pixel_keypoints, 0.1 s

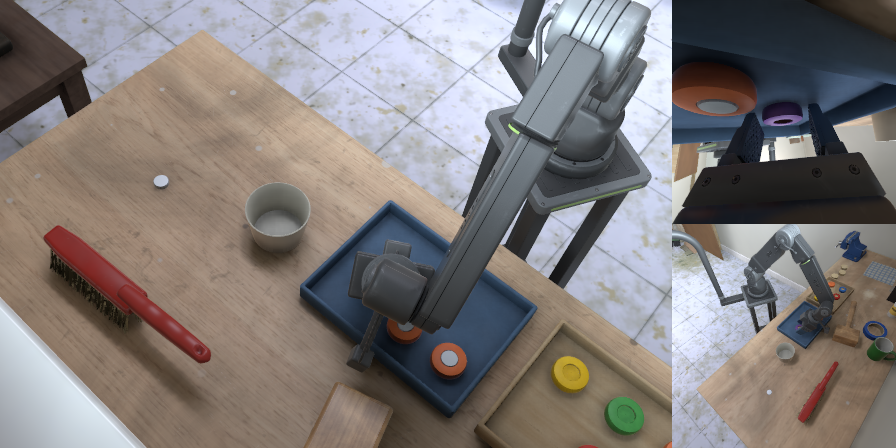R 72 67 966, 6 -2 100, -98 -20 6, 57. Camera 873, 5 -54 -84

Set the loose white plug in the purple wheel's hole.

R551562485577572487521552487
